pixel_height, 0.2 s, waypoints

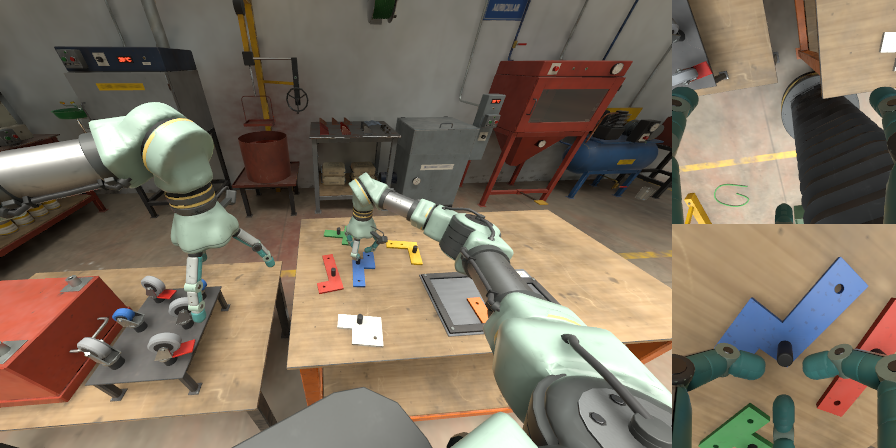R 80 524 561, 0 100 0, -99 0 -13, 33, tips 0 -25 132, 21 12 133, -22 12 132. L -207 321 284, 0 100 0, 91 0 41, 142, tips 0 82 147, 71 -41 147, -71 -41 147. Base. Head -24 35. Camera 582, 0 58 81, 100 0 0

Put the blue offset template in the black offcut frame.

R358256040500500500491t500505500i497498500m503498500 L224273262 B500500500
